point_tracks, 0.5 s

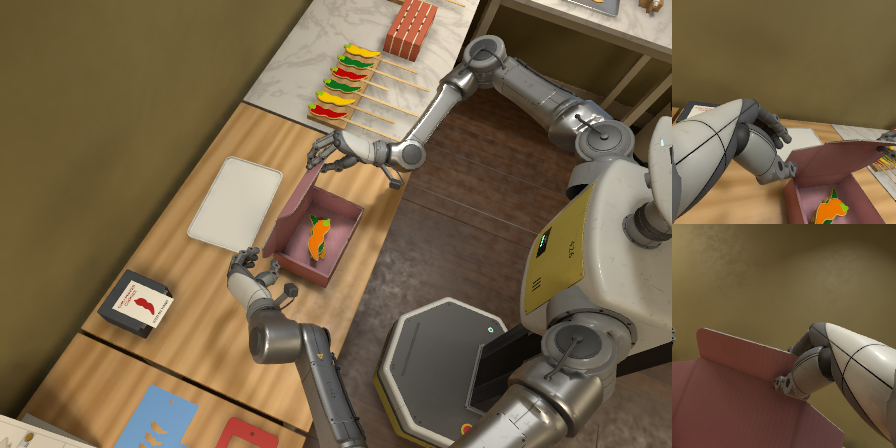R -54 -143 1106, -87 38 32, -50 -60 -62, 0, tips 17 40 135, 26 57 136, 7 55 135, -11 52 131. L -158 77 997, 24 -38 89, 93 37 -9, 30, tips 15 -27 134, 25 -74 136, 6 -73 135, -11 -75 131. Base. Camera 1145, 11 -48 -87
0: (356.4, 142.4, 1.067)
1: (314.8, 166.8, 1.112)
2: (310.5, 161.1, 1.100)
3: (0.017, 0.040, 0.135)
4: (0.026, 0.057, 0.136)
5: (0.007, 0.055, 0.135)
6: (-0.011, 0.052, 0.131)
10: (239.4, 286.0, 0.890)
11: (273.1, 262.6, 0.995)
12: (252.3, 254.1, 0.999)
13: (0.015, -0.027, 0.134)
14: (0.025, -0.074, 0.136)
15: (0.006, -0.073, 0.135)
16: (-0.011, -0.075, 0.131)
base: (0.000, 0.000, 0.000)

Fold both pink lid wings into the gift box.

0: (359.1, 164.6, 1.132)
1: (310.8, 170.0, 1.129)
2: (310.8, 165.1, 1.112)
3: (0.018, 0.048, 0.132)
4: (0.024, 0.050, 0.135)
5: (0.007, 0.053, 0.134)
10: (239.2, 285.9, 0.890)
11: (272.9, 262.5, 0.995)
12: (252.2, 254.0, 0.999)
13: (0.015, -0.028, 0.134)
14: (0.025, -0.073, 0.135)
